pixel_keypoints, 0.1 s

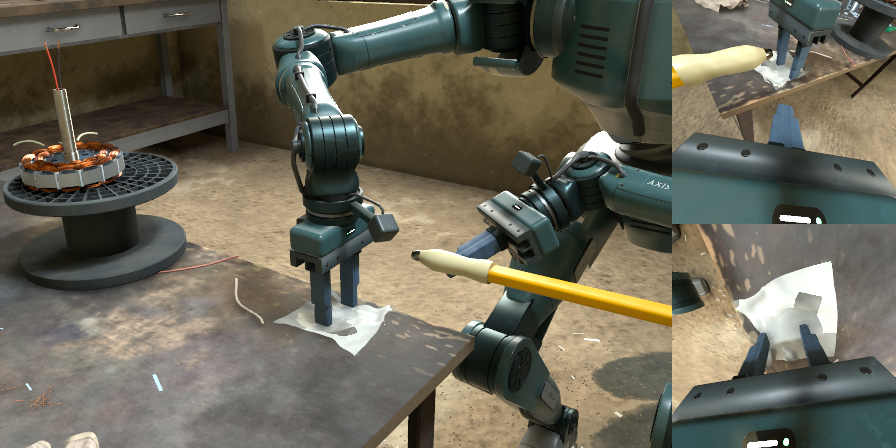R 1 101 852, 3 91 40, -59 34 -73, 43. L 148 53 874, -86 52 -3, -24 -35 90, 0. Camera 432, -2 -92 -38

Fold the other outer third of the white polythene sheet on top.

R498489505514606503487637507 L694488500610555502619566498
